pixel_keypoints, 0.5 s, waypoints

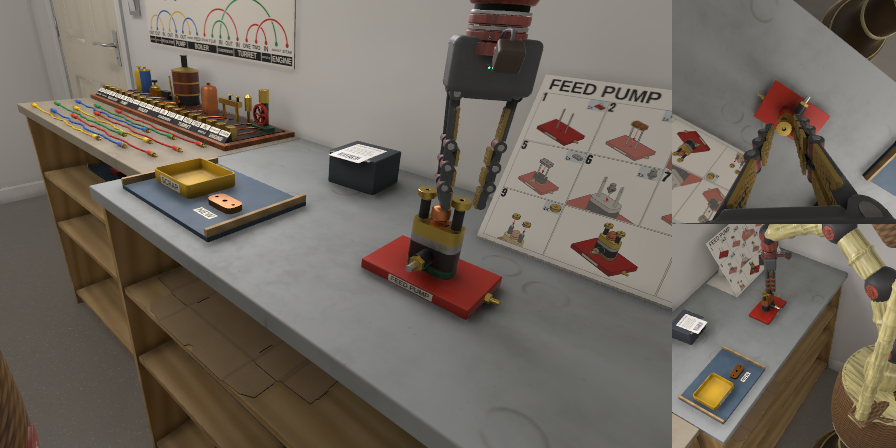R 163 -43 529, -6 89 45, -99 -10 7, 32. Camera 1194, 6 -89 -45

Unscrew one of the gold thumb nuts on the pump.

R646305500638461462614438537
